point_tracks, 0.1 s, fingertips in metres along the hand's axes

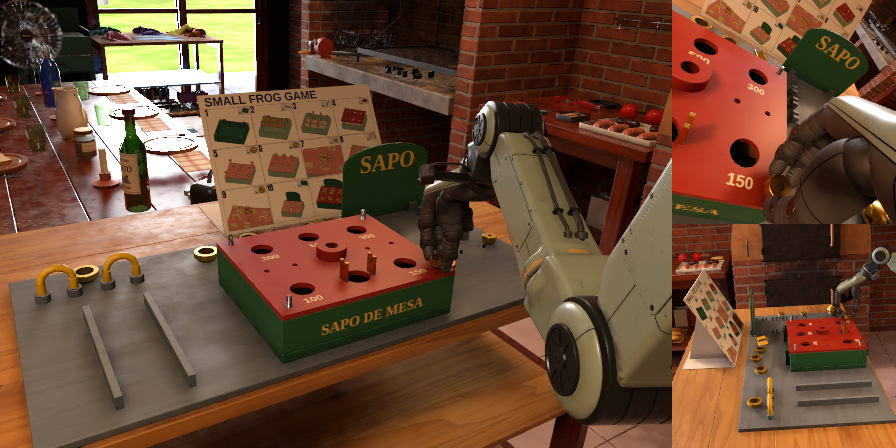R 164 49 941, -4 92 39, -18 -39 90, 19, tips 19 36 149, 31 75 149, 8 74 150, -13 51 68. Base. Camera 522, 3 -92 -39
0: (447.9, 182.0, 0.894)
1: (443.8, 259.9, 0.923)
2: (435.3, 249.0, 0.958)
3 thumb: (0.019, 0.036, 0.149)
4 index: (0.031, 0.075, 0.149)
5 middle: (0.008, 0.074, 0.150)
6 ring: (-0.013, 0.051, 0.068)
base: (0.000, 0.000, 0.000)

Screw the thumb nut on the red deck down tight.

0: (447.1, 181.9, 0.894)
1: (439.9, 257.7, 0.930)
2: (438.9, 250.9, 0.952)
3 thumb: (0.021, 0.048, 0.146)
4 index: (0.030, 0.070, 0.148)
5 middle: (0.008, 0.068, 0.147)
6 ring: (-0.013, 0.050, 0.068)
